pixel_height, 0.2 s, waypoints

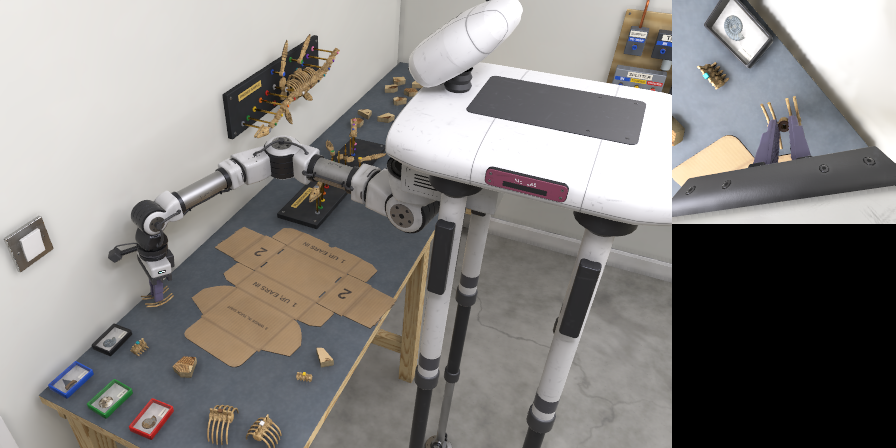R -453 1001 1063, -10 99 -7, -55 0 83, 14. Base. Camera 1062, -1 60 80, 100 1 0

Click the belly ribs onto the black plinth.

R156292062500500500486
